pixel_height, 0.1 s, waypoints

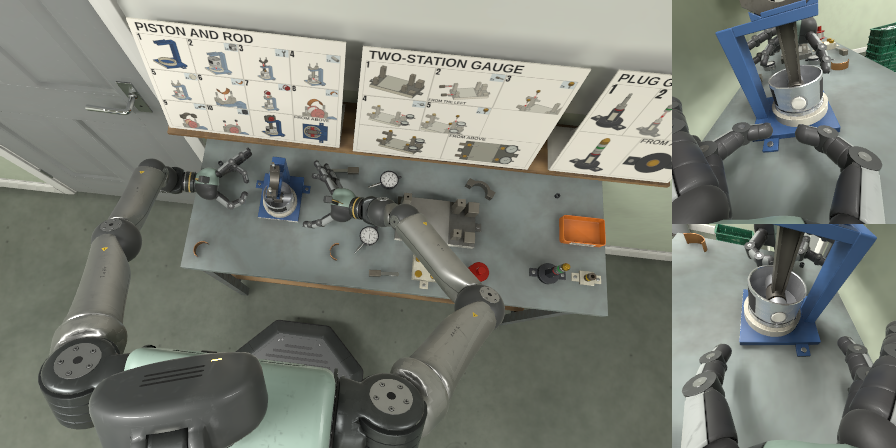R -65 1241 419, -80 51 31, 18 -29 94, 121, tips 0 -71 145, 23 102 129, 0 68 147, -23 103 129. L -251 1249 459, 98 18 -4, -9 29 -95, 22, tips 0 21 129, 23 -103 129, 0 -19 131, -23 -99 132. Base. Camera 1307, 0 96 27, 100 0 0

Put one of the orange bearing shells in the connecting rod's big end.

R317208068491498472481t500510500i500500500m500489500r500500500 L247187058500499500501t500500500i500500501m500500500r500497497 B500500499
